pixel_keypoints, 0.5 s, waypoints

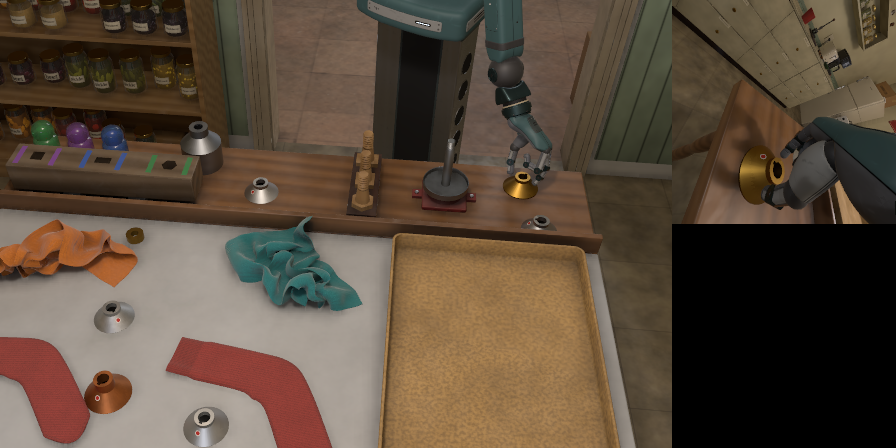R 427 -113 1726, -21 85 48, 78 44 -45, 29, tips 15 16 125, 15 78 126, 6 44 74. Base. Camera 1163, 0 -72 -70

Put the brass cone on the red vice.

R691364482680417501689434498t500499500i500500500m500500500
